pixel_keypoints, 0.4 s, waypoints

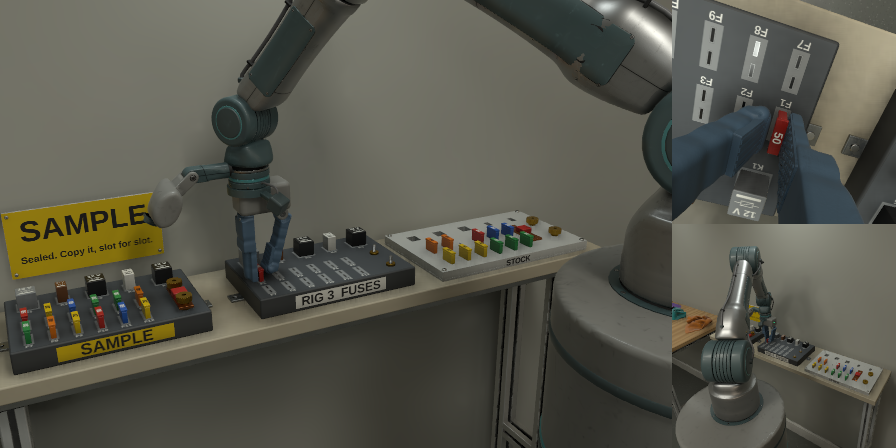R -130 76 1162, 2 94 34, -90 17 -40, 13. Base. Camera 489, -2 -94 -34

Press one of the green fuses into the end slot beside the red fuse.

R422425492 B500500500
